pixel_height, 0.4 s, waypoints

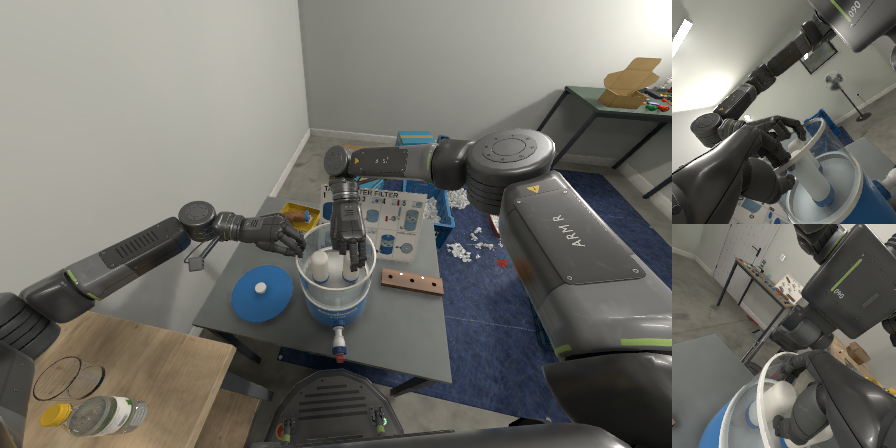R 46 466 302, 2 98 -21, 8 -21 -97, 46, tips 7 16 123, 25 74 125, 8 80 125, -10 42 57, -22 42 52. L -90 452 303, 64 77 -2, -77 64 3, 1, tips 14 -36 124, 24 -52 125, 6 -53 125, -10 -43 56, -22 -42 51. Base. Head -4 46. Camera 699, 0 76 66, 100 -1 0

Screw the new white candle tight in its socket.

R353254234500459501501t507500502i498503500m499498500r500497507l501498506 L297252247500500499499t503484495i499506498m499506497r500500500l500500500 B500500500
